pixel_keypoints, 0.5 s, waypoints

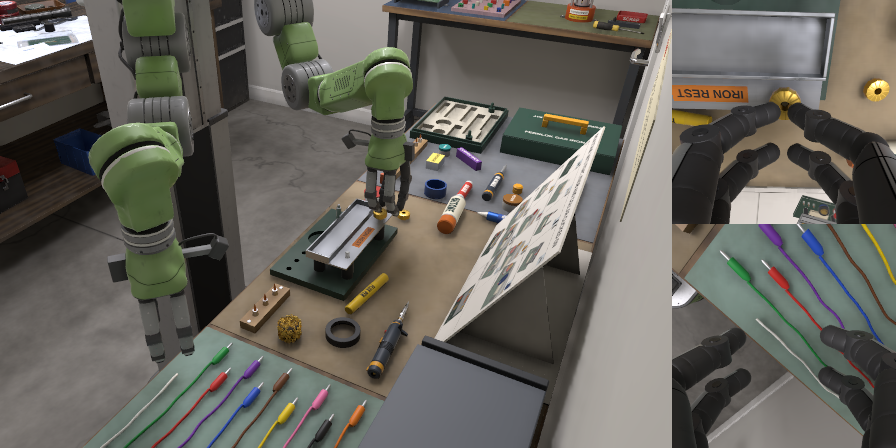R -223 144 786, 0 83 56, 33 53 -78, 56, tips 18 -36 147, 18 36 147, -18 36 147, -18 -36 146. L 101 -37 1120, 6 85 53, 47 -49 73, 5, tips 19 10 147, 18 -11 147, -18 -11 147, -18 11 147. Base. Camera 1551, 1 -83 -56

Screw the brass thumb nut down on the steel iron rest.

R319552500332632498337685502t500501500i500500500m500500500r500500501 L550382505550461507553468510i500501500m500501500r500499500 B500500500
